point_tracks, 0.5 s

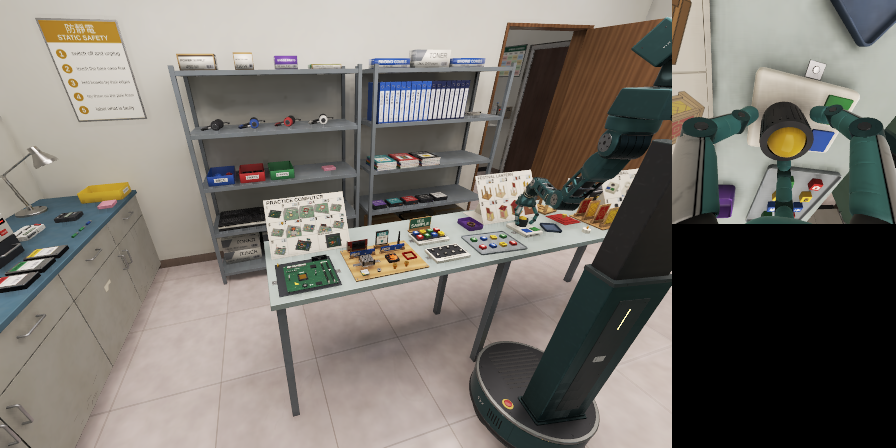R 1084 -20 1634, 2 94 34, 0 34 -94, 69, tips 0 -43 153, 37 22 152, -37 21 153. Base. Camera 810, -2 -89 -46
0: (525.2, 199.6, 1.593)
1: (516.1, 217.1, 1.676)
2: (525.7, 222.1, 1.592)
3: (0.000, -0.043, 0.153)
4: (0.037, 0.022, 0.152)
5: (-0.037, 0.021, 0.153)
base: (0.000, 0.000, 0.000)

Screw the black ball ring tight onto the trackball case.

0: (527.9, 191.9, 1.571)
1: (518.4, 210.0, 1.655)
2: (528.6, 214.8, 1.567)
3: (0.000, -0.044, 0.153)
4: (0.039, 0.023, 0.152)
5: (-0.038, 0.023, 0.153)
